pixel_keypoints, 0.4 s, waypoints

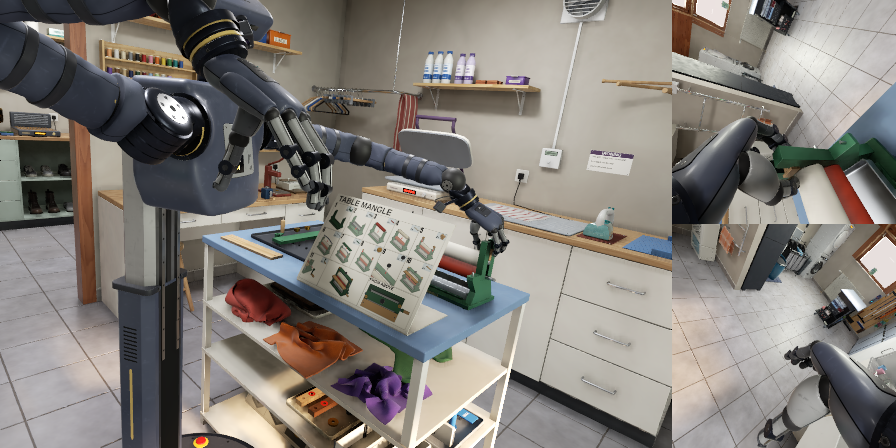R -73 -39 467, -10 97 24, 96 16 -24, 96, tips 15 -12 123, 21 106 124, 4 106 125, -13 107 122, -28 104 102. L 438 71 1227, 23 84 49, -69 -22 69, 35, tips 15 -22 124, 24 -72 125, 7 -72 125, -10 -40 65, -21 -39 60. Base. Camera 499, 10 -97 -24

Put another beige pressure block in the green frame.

R441274500t500500500 L650464493645514491660521496t500500500i500500500m500499500r500500500l500500501 B500500500
